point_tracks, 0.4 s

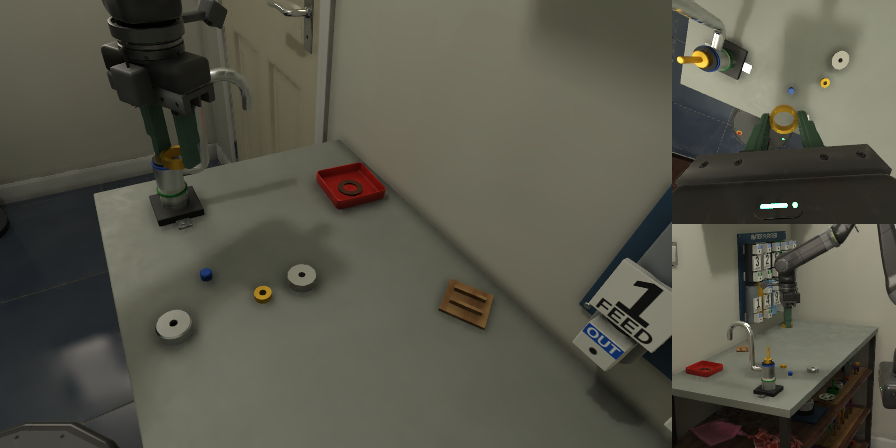R -199 -91 490, -7 75 66, 88 35 -32, 37. Base. Camera 481, 7 -75 -66
0: (152.5, 50.5, 0.412)
1: (158.5, 143.7, 0.499)
2: (193.0, 157.2, 0.481)
base: (0.000, 0.000, 0.000)

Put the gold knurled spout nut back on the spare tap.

0: (136.3, 22.9, 0.470)
1: (142.2, 112.2, 0.554)
2: (175.6, 119.6, 0.545)
